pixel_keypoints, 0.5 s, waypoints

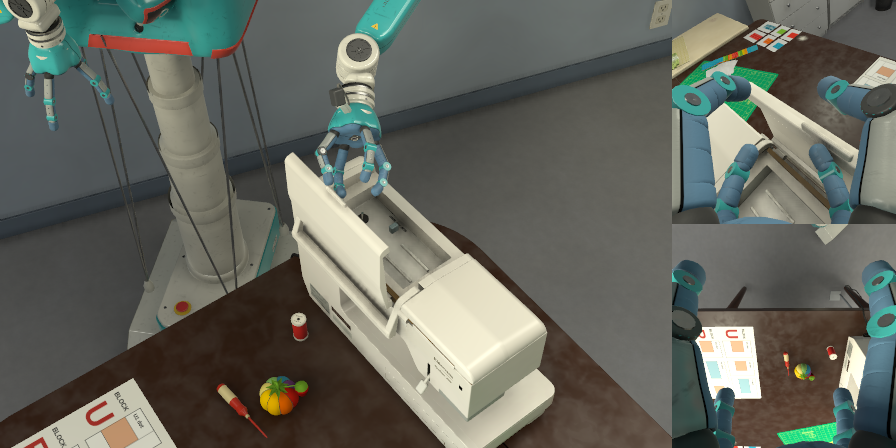R -459 -222 1667, 6 64 77, 98 11 -17, 126, tips 0 -73 123, 72 0 123, 0 72 123, -72 0 123. L 26 -63 1499, -4 94 -33, -90 -18 -40, 65, tips 0 40 123, 39 0 123, 0 -39 123, -38 0 123. Camera 1595, -6 -64 -77

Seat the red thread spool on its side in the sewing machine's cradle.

R215225499 L511301485481397484534416486t500500500i501500500m500499500r499500501
